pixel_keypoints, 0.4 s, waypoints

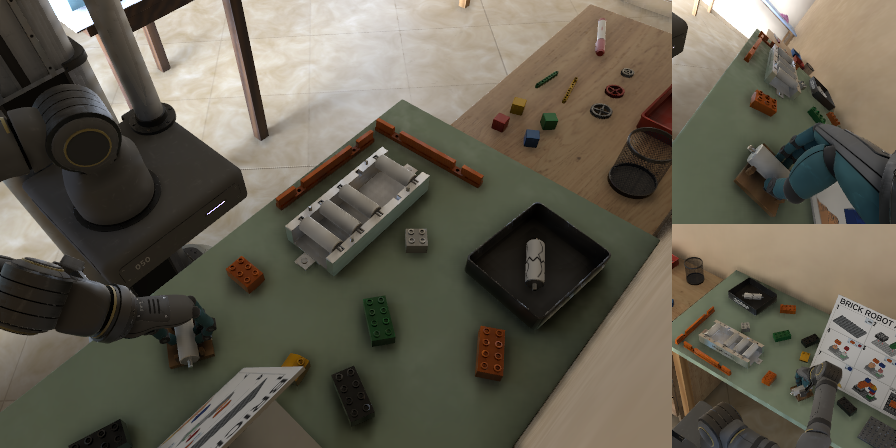R -200 148 693, 5 60 80, 96 -26 14, 20, tips 13 21 104, 18 53 105, 4 54 105. Base. Camera 658, -5 -60 -80

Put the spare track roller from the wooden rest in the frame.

R312578462334654469354645466t501513497i499491497m500495499 B501500500
